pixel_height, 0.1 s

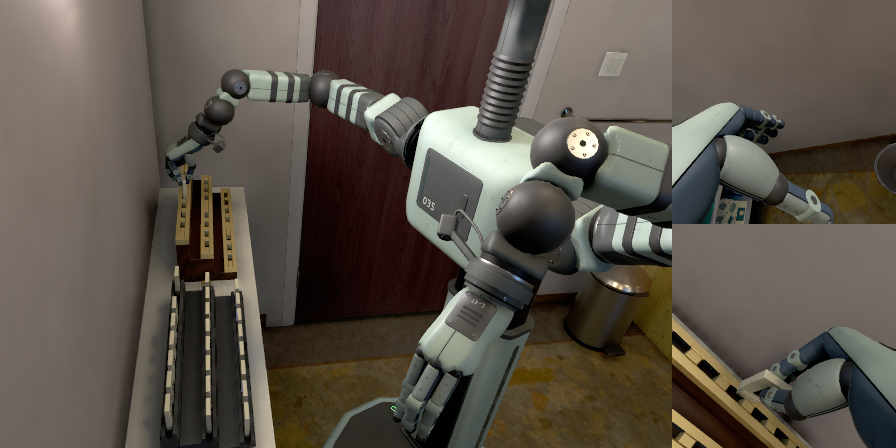R -318 660 1140, 1 100 0, -98 1 -19, 4, tips 12 28 104, 20 42 105, 5 45 105, -9 36 47. L 141 428 358, 0 100 0, 67 0 74, 81, tips 13 10 103, 18 -89 104, 3 -89 105, -11 -90 102. Base. Camera 862, 5 55 83, 100 -10 0

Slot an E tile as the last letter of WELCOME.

R182168204501500500496t503512496i499498498m500496498r500500500 L431387434
